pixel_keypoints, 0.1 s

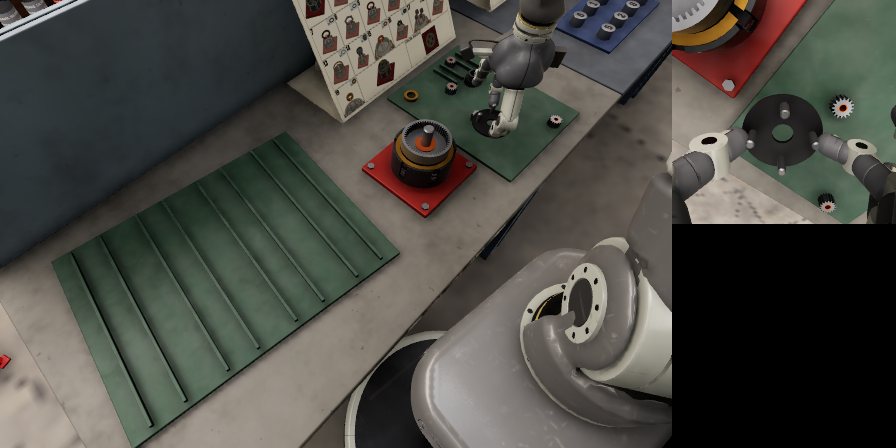R 312 -215 786, 2 50 87, 15 -86 49, 58, tips 0 -43 170, 30 100 175, 0 39 172, -30 103 173. Base. Camera 670, -2 -50 -86

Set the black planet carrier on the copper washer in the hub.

R666242446645345457643307450t500518495i500500500m500472491r500506496 B500500500
